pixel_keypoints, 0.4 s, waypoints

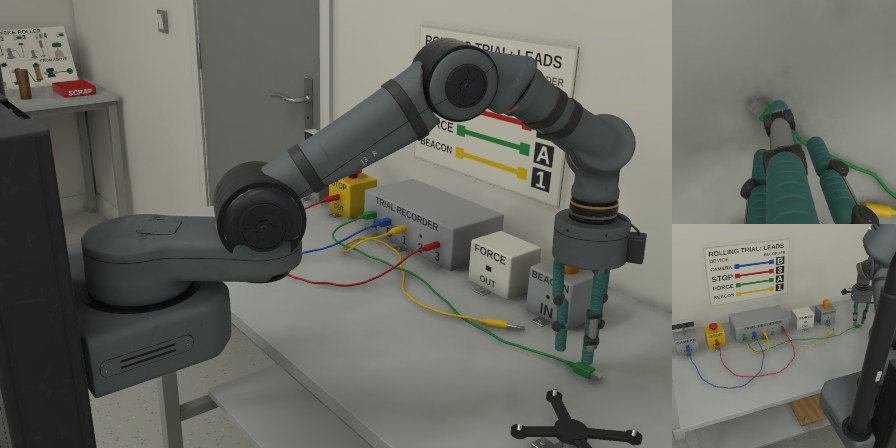R 360 178 1061, 2 94 33, -83 20 -52, 39. Base. Camera 604, 0 -93 -37

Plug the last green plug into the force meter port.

R742592512747694510724710514
